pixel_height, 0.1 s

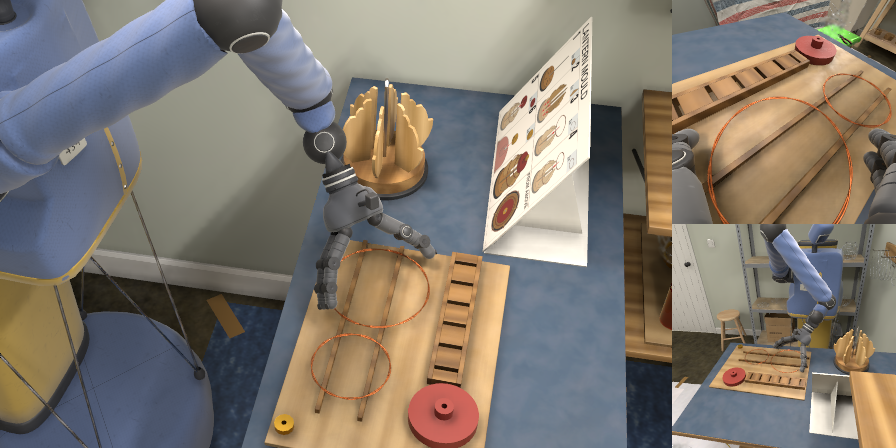R 68 1310 1146, 37 71 -60, -82 -6 -57, 152, tips 0 -113 162, 15 111 164, -15 112 164. Base. Camera 1353, -1 71 70, 100 1 0

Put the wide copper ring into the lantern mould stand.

R379282037500500500500i500501500m500500500 B500500500
